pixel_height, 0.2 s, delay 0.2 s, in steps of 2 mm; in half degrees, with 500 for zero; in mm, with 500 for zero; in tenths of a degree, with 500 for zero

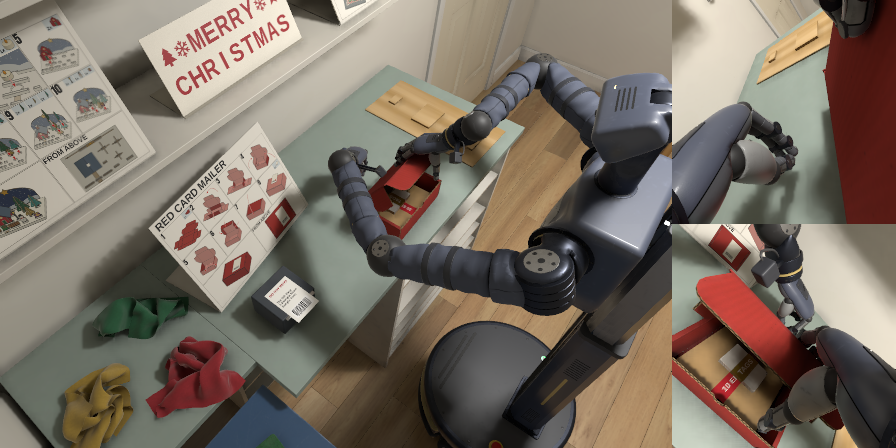R 232 1016 966, -4 100 2, -92 -5 39, 96, tips 14 -1 126, 20 114 121, 4 111 123, -13 106 121, -28 100 104. L 69 1116 1048, 5 98 17, -29 17 -94, 0, tips 15 -44 124, 24 -52 125, 6 -52 125, -10 -41 61, -22 -41 55. Base. Camera 2033, 0 79 61, 100 0 0

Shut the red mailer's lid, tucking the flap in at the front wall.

R426167520501512503500t501483493i501502497m500505496r500507497l500510495 L358173459t500497499i499502499m500501499r500500500l500500500 B500500500
